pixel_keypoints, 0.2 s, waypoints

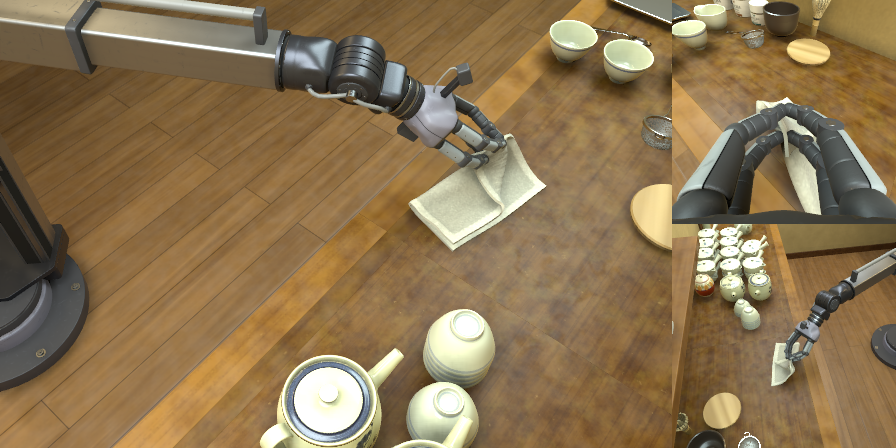R 230 -119 984, 82 36 45, 3 75 -66, 0, tips 18 -3 147, 18 6 149, -18 9 148, -18 -7 148. Camera 791, 1 -61 -79

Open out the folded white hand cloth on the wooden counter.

R589311513649363501649376502t500530481i500456467m500457469r500541470
